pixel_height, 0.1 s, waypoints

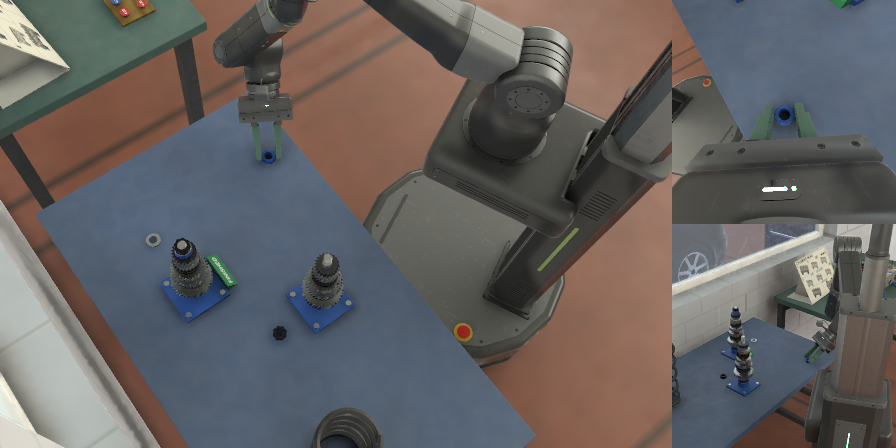R -41 1378 778, 9 71 -70, -99 0 -13, 29. Base. Camera 1397, 7 91 41, 100 -7 0

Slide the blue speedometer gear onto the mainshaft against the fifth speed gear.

R267148041500501500486 B500500500
